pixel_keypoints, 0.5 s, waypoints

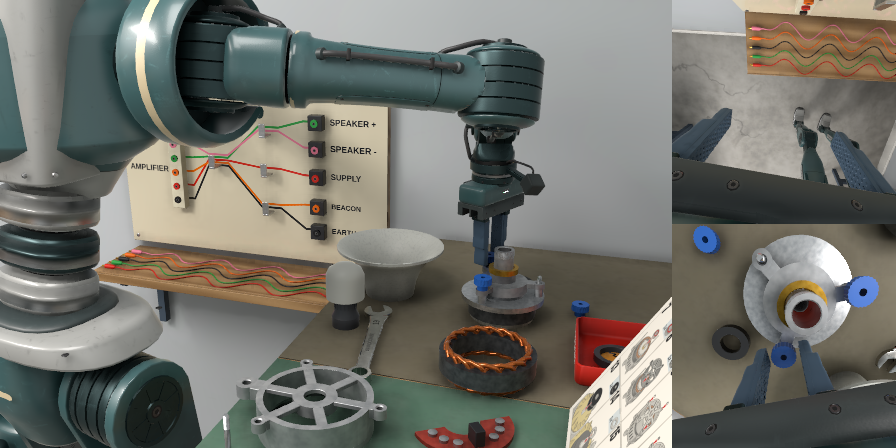R 243 47 1121, 2 95 31, -73 23 -65, 33. L -445 -214 1418, 2 95 31, 86 15 -49, 110. Base. Camera 481, -2 -95 -31

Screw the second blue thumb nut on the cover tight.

R654433500641534505661550494 L273249500 B500500500
